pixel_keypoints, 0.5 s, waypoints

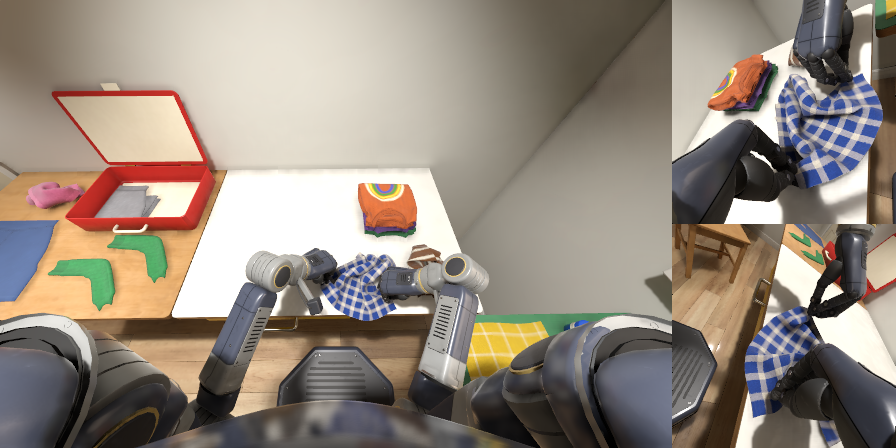R 150 210 636, 0 59 81, -96 -22 16, 0, tips 13 52 122, 22 47 125, 2 49 125, -12 47 122, -27 49 109. L -33 157 638, 0 58 81, -74 55 -39, 0, tips 14 -43 124, 22 -49 125, 8 -51 127, -12 -47 121, -28 -49 109. Base. Head 0 54. Camera 1430, 0 -58 -81

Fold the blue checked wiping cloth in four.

R566569481557596485551591487t500491501i500503501m502502501r500504500l500504500 L479549488481579493486572493t506466480i496521490m497514493l500500500 B500501500 E501500
